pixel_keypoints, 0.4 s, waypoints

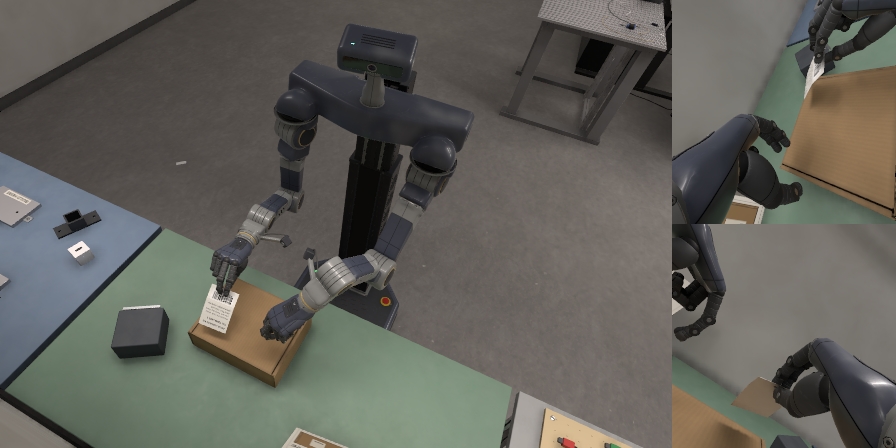R -286 171 1108, -33 94 -6, -14 -11 -98, 0, tips 15 40 124, 23 51 125, 7 54 124, -10 42 59, -22 40 53. L -127 261 1069, -7 64 76, 94 -21 27, 50, tips 15 -14 125, 24 -79 126, 6 -79 125, -10 -40 66, -21 -39 59. Base. Camera 1174, 7 -64 -76

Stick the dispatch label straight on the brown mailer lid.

R432543505413607496411606497t501502499i500498499m500498499r500500500l500500500 L447619500463648501433661499t500499500i500499500m500500500r500500500l499500499 B500500500
